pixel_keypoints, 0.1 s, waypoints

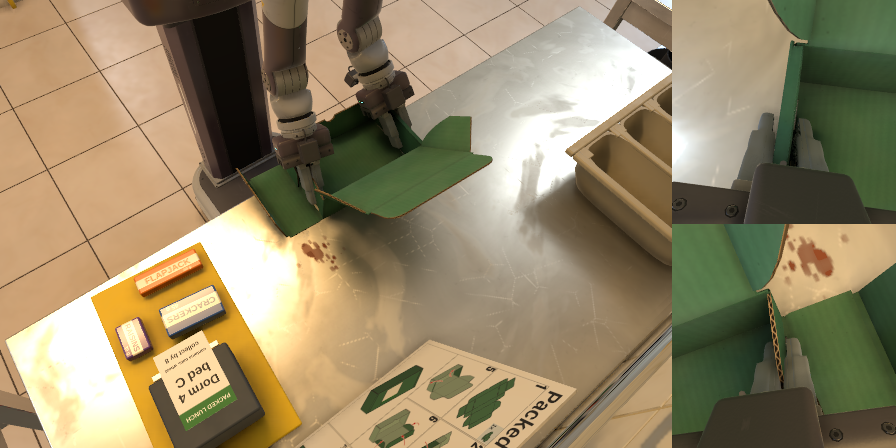R -39 -55 887, 21 87 45, -92 33 -22, 7. L 133 -174 954, 41 76 50, -83 54 -15, 20. Base. Camera 776, 4 -48 -88

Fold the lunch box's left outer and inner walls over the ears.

R463367506483455505474460506 L540295514553384510572365510 B500500500
